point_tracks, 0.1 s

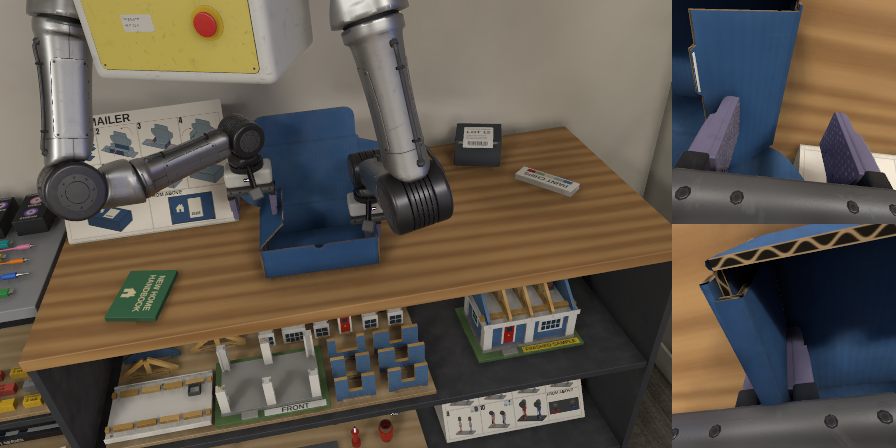R 82 22 1341, 9 81 58, -99 14 -3, 9. L -174 -35 1269, 9 81 58, -99 13 -4, 70. Base. Camera 824, -9 -81 -58
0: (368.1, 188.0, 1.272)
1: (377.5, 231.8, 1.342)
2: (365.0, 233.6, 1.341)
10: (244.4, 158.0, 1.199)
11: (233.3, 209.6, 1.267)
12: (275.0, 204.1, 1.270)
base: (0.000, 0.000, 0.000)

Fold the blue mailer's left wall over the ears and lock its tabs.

0: (367.8, 192.2, 1.277)
1: (375.4, 235.8, 1.347)
2: (366.7, 237.1, 1.346)
10: (254.2, 168.1, 1.215)
11: (242.9, 218.5, 1.283)
12: (284.3, 212.9, 1.286)
